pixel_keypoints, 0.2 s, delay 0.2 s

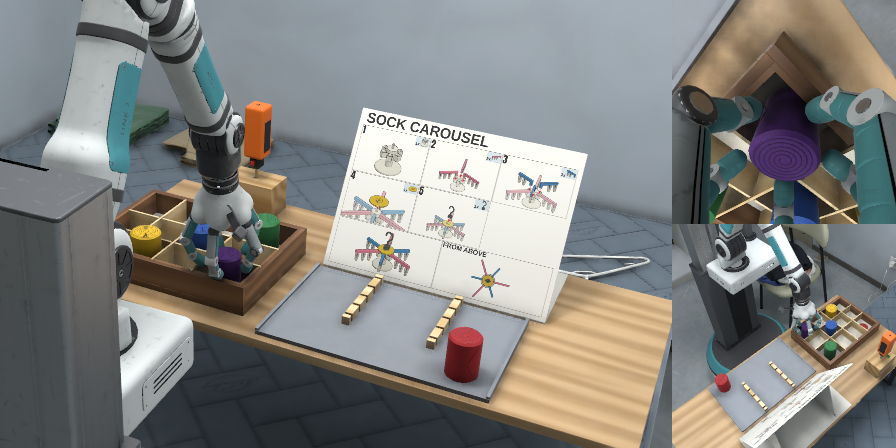R -189 57 1733, -1 81 59, -85 -32 42, 65, tips 0 -41 147, 38 -12 146, 25 33 146, -24 32 146, -38 -12 147. Camera 1257, 6 -89 -46

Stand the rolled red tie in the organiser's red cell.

R386459498411557498369531499t500499500i506498501m501501500r499501500l499499500
